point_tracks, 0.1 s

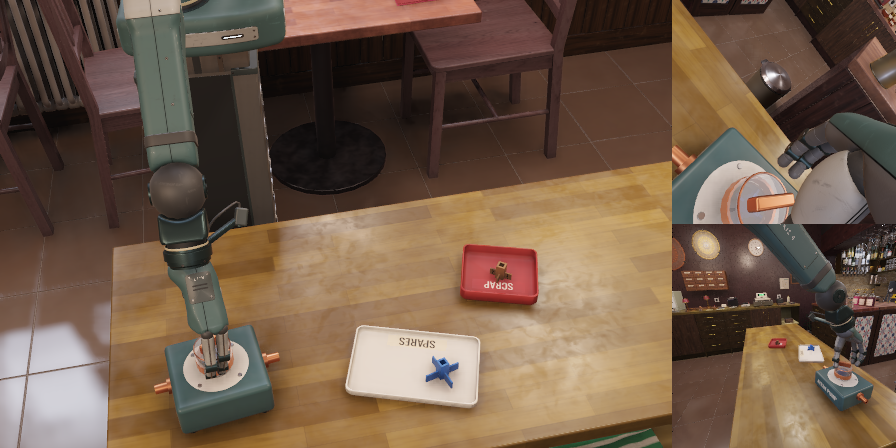R -179 174 1156, -8 68 73, 30 72 -63, 68, tips 15 4 124, 21 87 126, 4 85 125. Camera 1813, -4 -75 -66
0: (207.6, 292.7, 1.068)
1: (204.4, 319.7, 1.184)
2: (216.8, 369.1, 1.128)
3: (0.015, 0.004, 0.124)
4: (0.021, 0.087, 0.126)
5: (0.004, 0.085, 0.125)

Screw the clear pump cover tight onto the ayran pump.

0: (217.8, 298.4, 1.058)
1: (210.5, 323.5, 1.175)
2: (226.9, 378.4, 1.114)
3: (0.015, 0.001, 0.124)
4: (0.021, 0.092, 0.125)
5: (0.004, 0.092, 0.125)
